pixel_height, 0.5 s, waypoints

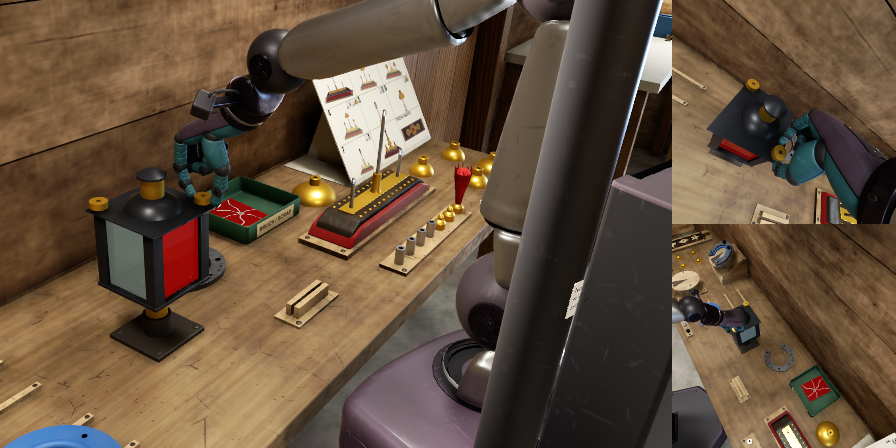R -153 430 890, 0 100 0, -82 0 57, 16, tips 12 24 124, 18 66 125, 7 45 70, -10 42 61, -21 40 56. Camera 665, 4 46 89, 100 -8 0

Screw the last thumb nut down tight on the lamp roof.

R201192234500500500484t493516499i508485498m500500500l500500500
